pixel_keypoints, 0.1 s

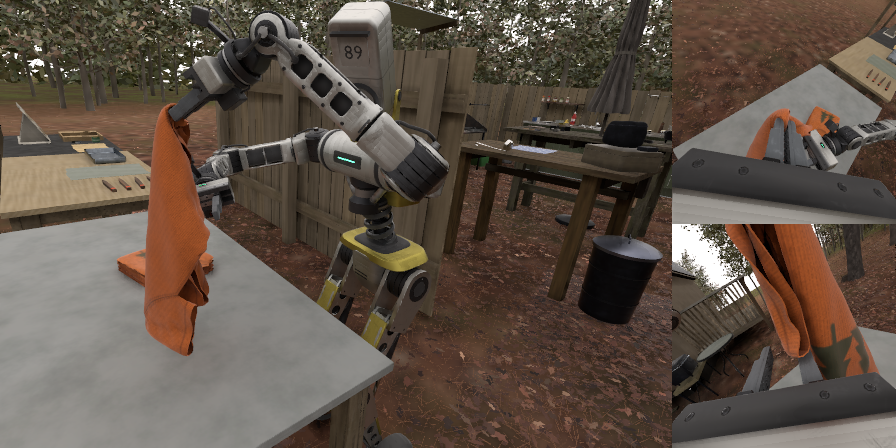R -263 -15 741, 26 48 -84, -95 27 -15, 32. L -264 -189 624, -83 43 35, 22 -33 92, 4. Base. Camera 1347, 6 -93 -35

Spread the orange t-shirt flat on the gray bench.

R366453497380484501353493497 L396271500350332504339333496 B500500500
